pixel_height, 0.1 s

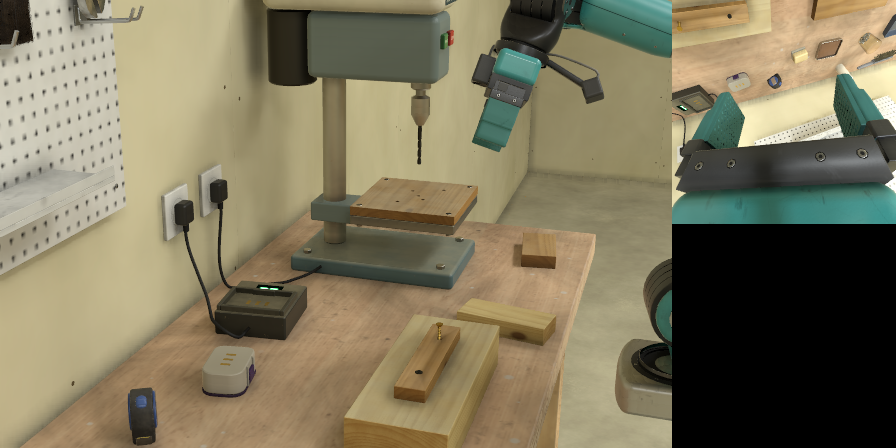R 195 297 1222, -35 90 -25, -10 -30 -95, 94. Camera 741, 0 32 95, 100 0 0

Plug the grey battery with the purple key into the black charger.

R468143433498510497500
